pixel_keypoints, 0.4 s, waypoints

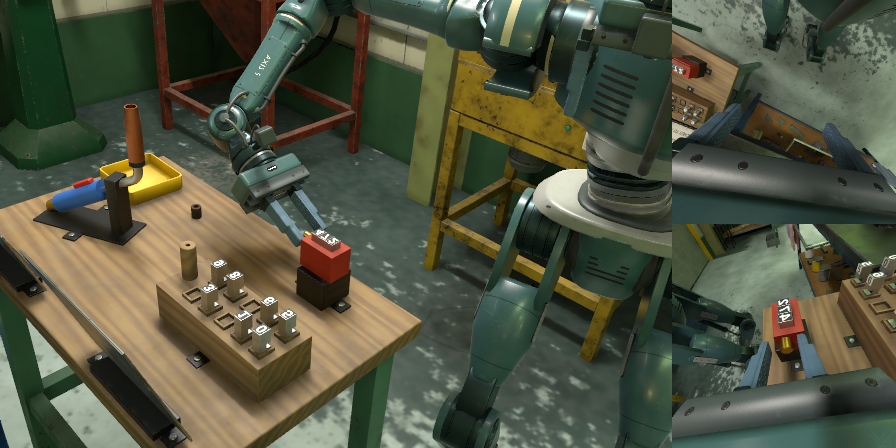R -43 11 980, 60 78 -21, -69 36 -63, 36. L 314 -114 698, -6 84 54, 88 30 -37, 110. Base. Camera 630, 6 -84 -54

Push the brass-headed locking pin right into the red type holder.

R420412500480492501451513498 L828170499 B500500500
